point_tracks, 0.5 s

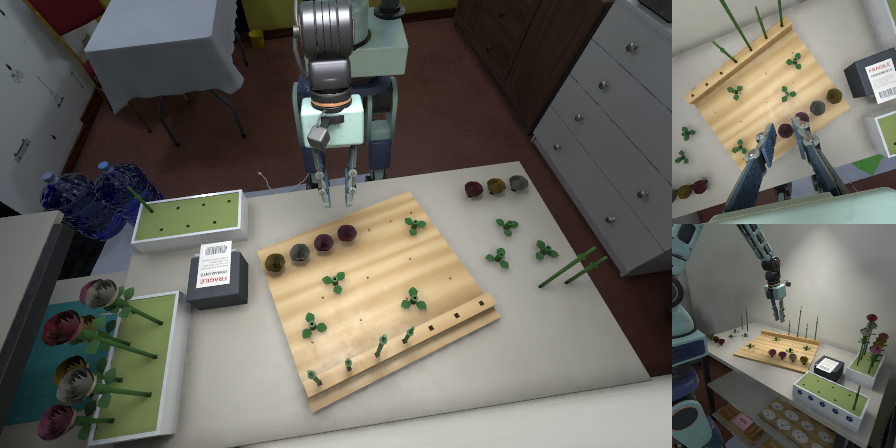R 3 -56 610, 5 72 69, -100 6 1, 30. Base. Camera 1524, -5 -53 -85
0: (332.9, 138.1, 0.527)
1: (349.3, 193.3, 0.609)
2: (323.7, 194.9, 0.610)
base: (0.000, 0.000, 0.000)

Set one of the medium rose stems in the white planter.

0: (407.5, 142.7, 0.503)
1: (415.9, 199.2, 0.585)
2: (389.5, 202.8, 0.584)
